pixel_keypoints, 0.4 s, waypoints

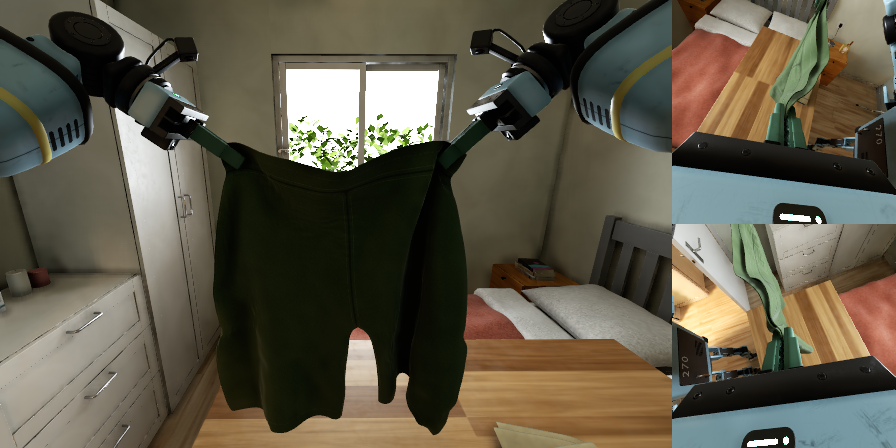R 159 -95 419, -69 66 30, 14 -28 95, 3. L -146 -95 421, 79 56 27, 15 25 -95, 3. Base. Head 0 15. Camera 652, 0 -97 -26

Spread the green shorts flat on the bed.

R682299491611398498607397488 L321315492398399498400398488 B500500500
